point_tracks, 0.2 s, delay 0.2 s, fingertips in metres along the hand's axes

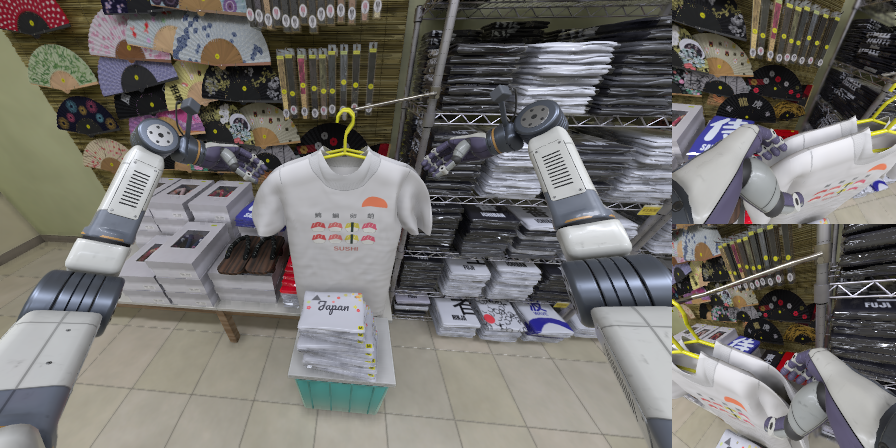R 258 -150 603, -70 59 39, -1 -56 83, 64, tips 15 8 125, 21 86 126, 4 86 126, -12 87 122, -28 89 109. L -214 -138 613, 77 53 37, 0 57 -82, 63, tips 15 -8 124, 21 -86 125, 4 -86 125, -12 -87 122, -27 -85 110. Base. Head 5 34. Camera 1256, 0 -82 -57
0: (473.1, 134.1, 0.556)
1: (436.9, 173.2, 0.569)
2: (425.6, 162.1, 0.638)
3 thumb: (0.015, 0.008, 0.125)
4 index: (0.021, 0.086, 0.126)
5 middle: (0.004, 0.086, 0.126)
6 ring: (-0.012, 0.087, 0.122)
7 little: (-0.028, 0.089, 0.109)
10: (214.6, 143.5, 0.569)
11: (252.1, 178.6, 0.579)
12: (260.9, 167.0, 0.647)
13 thumb: (0.015, -0.008, 0.124)
14 index: (0.021, -0.086, 0.125)
15 middle: (0.004, -0.086, 0.125)
16 ring: (-0.012, -0.087, 0.122)
17 little: (-0.027, -0.085, 0.110)
base: (0.000, 0.000, 0.000)
head: (0.083, 0.601)

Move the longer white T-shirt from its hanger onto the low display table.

0: (463.7, 141.0, 0.568)
1: (428.3, 179.3, 0.581)
2: (418.2, 167.6, 0.651)
3 thumb: (0.015, 0.007, 0.125)
4 index: (0.021, 0.087, 0.126)
5 middle: (0.004, 0.087, 0.126)
7 little: (-0.028, 0.090, 0.109)
10: (229.7, 153.8, 0.587)
11: (265.9, 187.7, 0.596)
12: (273.0, 175.4, 0.665)
16 ring: (-0.012, -0.088, 0.122)
17 little: (-0.027, -0.088, 0.109)
